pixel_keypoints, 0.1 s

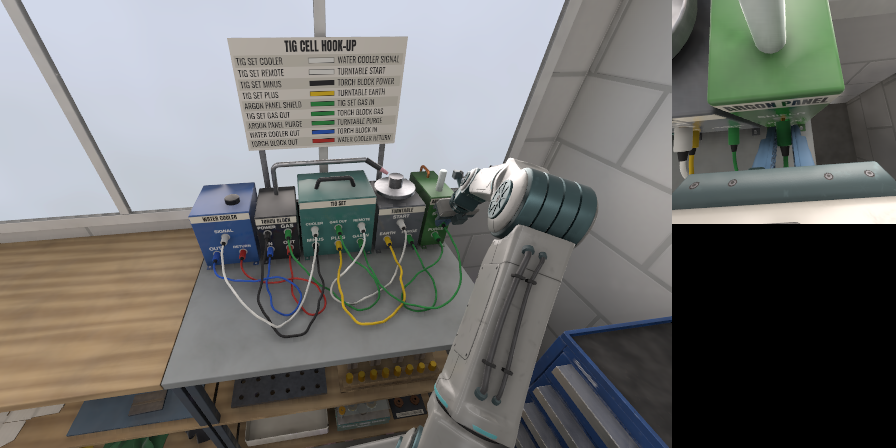R 344 -7 902, -7 40 91, 99 -7 11, 17. Base. Head -11 37. Camera 653, 0 -80 -60

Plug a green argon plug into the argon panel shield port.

R620468508600493509606492507 B500500500
